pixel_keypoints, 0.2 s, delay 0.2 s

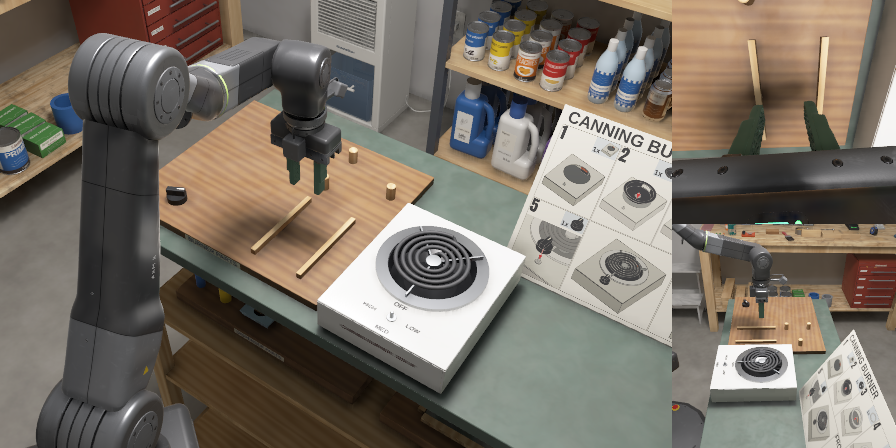R -50 -74 1272, -1 73 69, 85 37 -38, 40. Base. Camera 964, 1 -72 -70

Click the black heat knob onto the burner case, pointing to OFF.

R421336514415408517436433509 B500500500
